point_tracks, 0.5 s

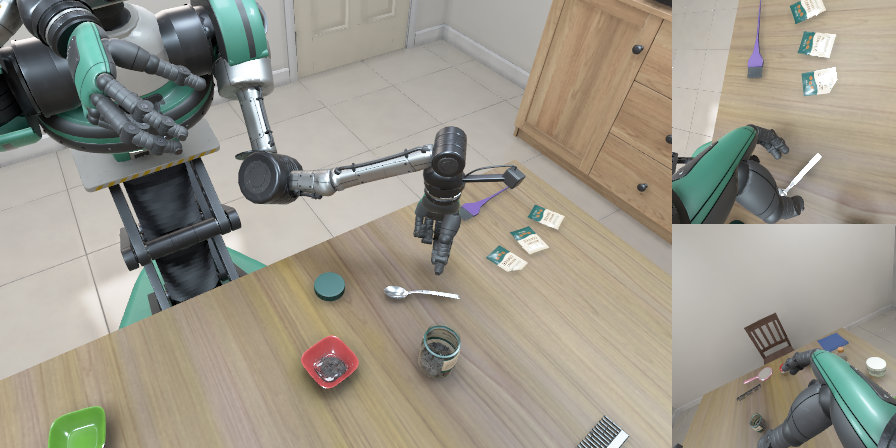R -168 -128 537, 86 36 36, -2 73 -68, 92, tips 15 -7 124, 23 98 125, 6 102 125, -10 40 66, -21 39 59. L 185 68 869, -13 98 17, -22 14 -97, 59, tips 15 -10 125, 24 -84 126, 7 -84 125, -10 -40 66, -22 -39 60. Camera 737, 0 -70 -72
0: (68.2, 54.3, 0.494)
1: (194.1, 80.3, 0.575)
2: (170.3, 138.3, 0.499)
3: (0.015, -0.007, 0.124)
4: (0.023, 0.098, 0.125)
5: (0.006, 0.102, 0.125)
6: (-0.010, 0.040, 0.066)
7: (-0.021, 0.039, 0.059)
10: (449.6, 194.8, 0.849)
11: (438.3, 266.1, 0.831)
12: (438.7, 256.5, 0.907)
13: (0.015, -0.010, 0.125)
14: (0.024, -0.084, 0.126)
15: (0.007, -0.084, 0.125)
16: (-0.010, -0.040, 0.066)
17: (-0.022, -0.039, 0.060)

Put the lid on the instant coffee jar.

0: (105.1, 129.7, 0.513)
1: (220.5, 141.3, 0.596)
2: (208.0, 202.9, 0.522)
3: (0.015, -0.004, 0.124)
4: (0.024, 0.098, 0.125)
5: (0.006, 0.097, 0.125)
7: (-0.021, 0.039, 0.060)
10: (443.6, 198.6, 0.819)
11: (409.4, 267.8, 0.816)
12: (430.9, 255.7, 0.900)
13: (0.015, 0.001, 0.125)
14: (0.024, -0.094, 0.125)
15: (0.007, -0.094, 0.125)
